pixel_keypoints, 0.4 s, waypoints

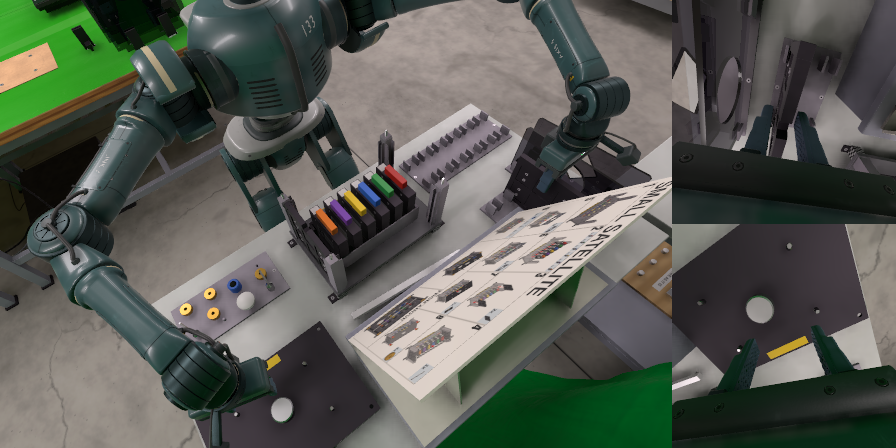R -143 290 610, 11 53 84, -93 34 -9, 62. L 444 -88 756, 12 52 84, -81 54 -22, 27. Base. Camera 763, -11 -53 -84

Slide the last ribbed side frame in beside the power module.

R388740500 L736374503
